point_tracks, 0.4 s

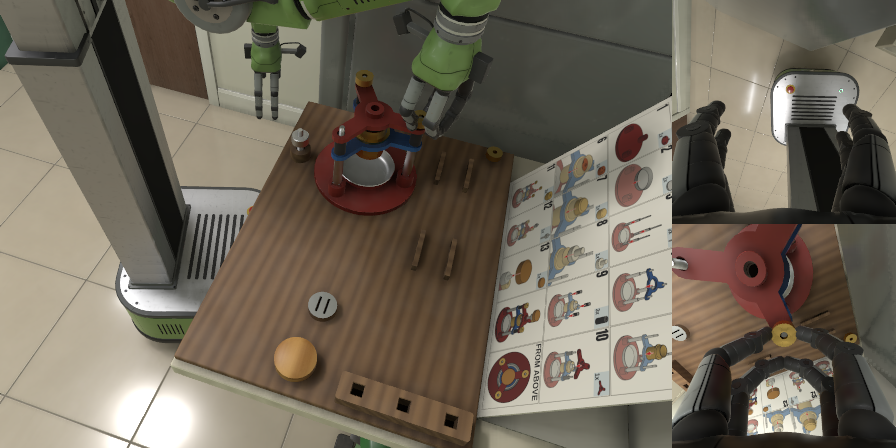R 137 -146 727, -6 58 81, 66 -59 47, 21, tips 19 -18 146, 18 19 146, -18 5 141, -18 -5 141. L -166 -323 1241, -6 58 81, 2 81 -58, 126, tips 18 74 147, 18 -74 147, -18 -74 147, -18 74 147. Base. Camera 1526, 6 -58 -81
0: (450.6, 50.4, 0.629)
1: (421.7, 128.7, 0.717)
2: (437.9, 114.7, 0.737)
3: (0.019, -0.018, 0.146)
4: (0.018, 0.019, 0.146)
5: (-0.018, 0.005, 0.141)
6: (-0.018, -0.005, 0.141)
10: (265.3, 50.3, 1.143)
11: (266.2, 112.5, 1.198)
12: (269.4, 73.1, 1.283)
13: (0.018, 0.074, 0.147)
14: (0.018, -0.074, 0.147)
15: (-0.018, -0.074, 0.147)
16: (-0.018, 0.074, 0.147)
base: (0.000, 0.000, 0.000)

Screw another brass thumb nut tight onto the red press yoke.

0: (441.2, 52.7, 0.624)
1: (412.8, 123.8, 0.721)
2: (430.9, 124.3, 0.723)
3: (0.018, 0.009, 0.132)
4: (0.018, -0.020, 0.124)
5: (-0.018, -0.018, 0.127)
6: (-0.018, 0.018, 0.127)
10: (265.3, 50.3, 1.143)
11: (266.2, 112.5, 1.199)
12: (269.4, 73.1, 1.283)
